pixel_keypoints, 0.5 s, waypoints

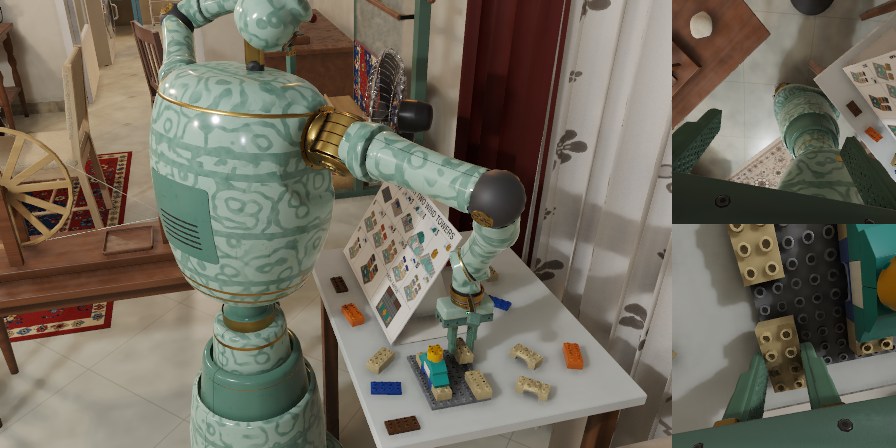R 271 265 1355, 1 88 47, -97 11 -19, 30. L -160 -386 1612, 1 87 50, 76 32 -56, 110. Base. Camera 932, -1 -87 -49

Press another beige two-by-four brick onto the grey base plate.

R628615504627682501619683506 L435206501456283500421271500 B500500500
